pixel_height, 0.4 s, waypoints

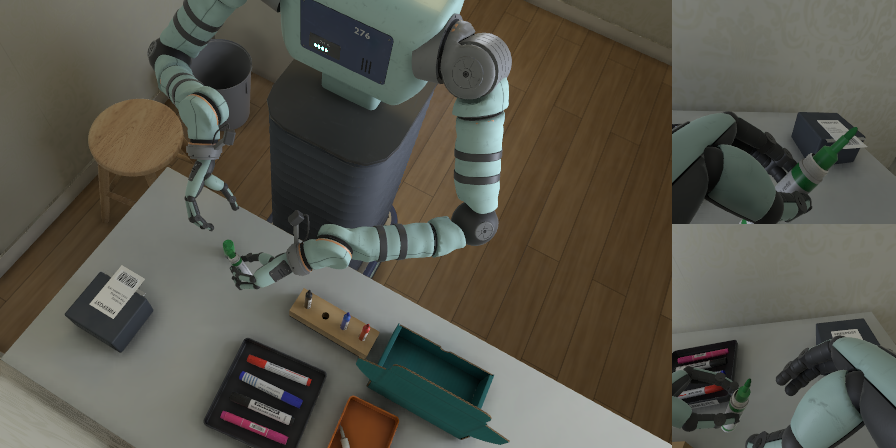R -138 968 504, 58 65 -49, -74 19 -64, 47, tips 12 9 104, 17 69 105, 4 68 105. L -101 1038 430, -74 54 41, 48 0 87, 16, tips 12 -24 105, 18 -52 106, 4 -54 105. Base. Camera 1181, 8 89 45, 100 -9 0

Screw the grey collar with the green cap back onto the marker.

R226211197494449530504t500499500i500502500m500502500 L239264143500499501484t502484495i499512496m499504498 B500499500
